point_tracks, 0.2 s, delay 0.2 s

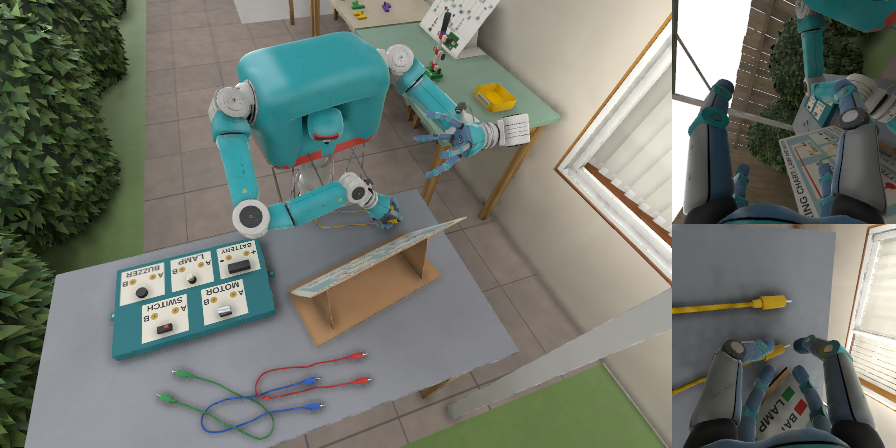R 185 -22 1083, 65 38 66, 63 23 -74, 33, tips 0 -23 123, 23 0 123, 0 23 123, -23 0 123. L 225 -185 793, -98 20 -10, -18 -47 87, 126, tips 0 73 123, 73 0 123, 0 -73 123, -73 0 123. Base. Camera 880, 3 -60 -80
0: (370.6, 200.6, 1.004)
1: (385.8, 214.5, 1.103)
2: (398.1, 218.0, 1.063)
3: (0.000, -0.023, 0.123)
4: (0.023, 0.000, 0.123)
5: (0.000, 0.023, 0.123)
6: (-0.023, 0.000, 0.123)
10: (476.6, 136.4, 0.805)
11: (417.4, 137.7, 0.856)
12: (443.7, 154.0, 0.730)
13: (0.000, 0.073, 0.123)
14: (0.073, 0.000, 0.123)
15: (0.000, -0.073, 0.123)
16: (-0.073, 0.000, 0.123)
base: (0.000, 0.000, 0.000)

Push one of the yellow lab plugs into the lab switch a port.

0: (370.5, 202.1, 1.010)
1: (385.7, 215.8, 1.109)
2: (397.8, 219.4, 1.069)
3: (0.000, -0.024, 0.123)
4: (0.023, 0.000, 0.124)
5: (0.000, 0.023, 0.124)
6: (-0.023, 0.000, 0.124)
10: (476.5, 136.5, 0.805)
11: (417.3, 137.8, 0.857)
12: (443.6, 154.1, 0.730)
